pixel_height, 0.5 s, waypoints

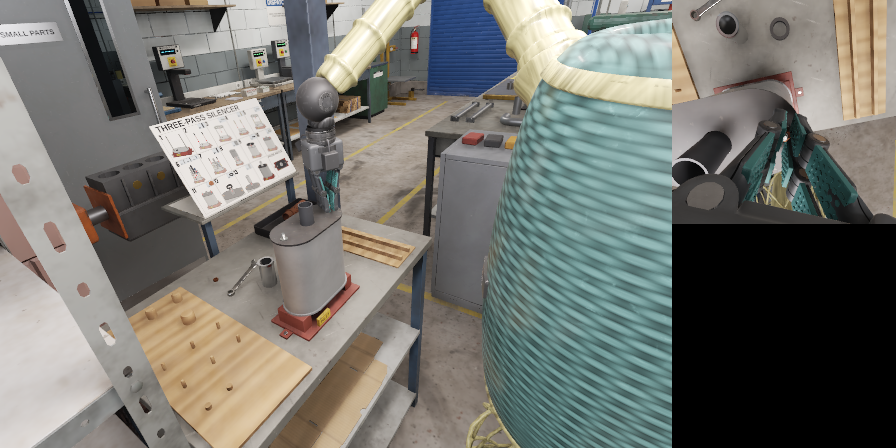R -48 367 762, 0 100 -1, 90 0 44, 8. Base. Camera 627, -4 49 87, 100 7 0

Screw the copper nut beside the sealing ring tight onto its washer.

R326200261501623499492 B500500500
